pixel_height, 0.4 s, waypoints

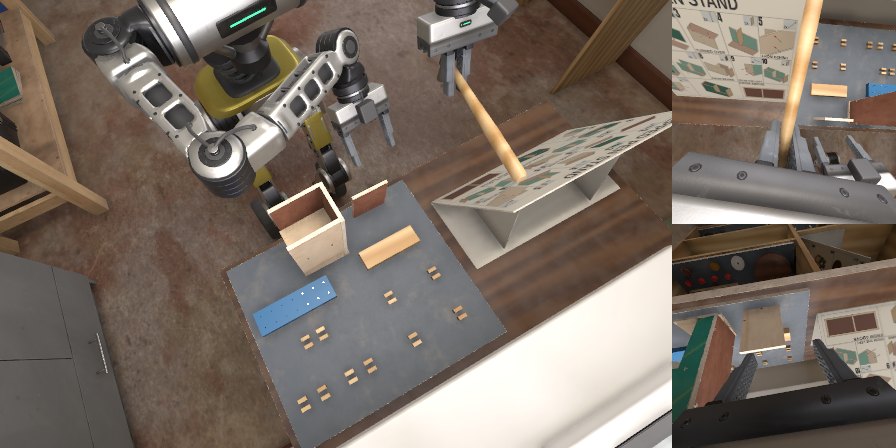R 41 635 398, 31 82 -49, 84 0 55, 76. L 177 490 431, 16 92 -37, -94 4 -33, 12. Base. Camera 806, -6 94 34, 100 6 0

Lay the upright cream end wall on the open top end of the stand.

R359178110500512500527 L454085316500500500488 B500500500
